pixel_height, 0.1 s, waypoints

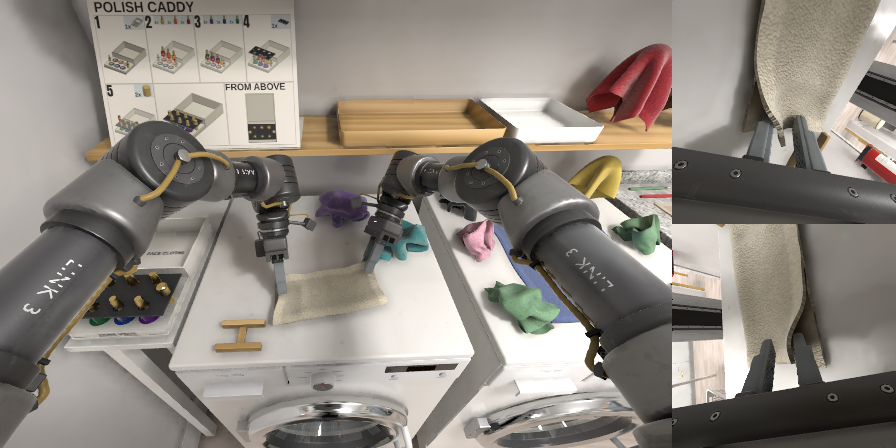R 75 524 443, -39 70 -60, -21 56 80, 22. L -125 532 390, 10 82 -56, 21 -57 -80, 22. Base. Head -3 41. Camera 558, 0 66 75, 100 0 0

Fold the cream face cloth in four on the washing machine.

R368264034 L278286025500500500501 E505497
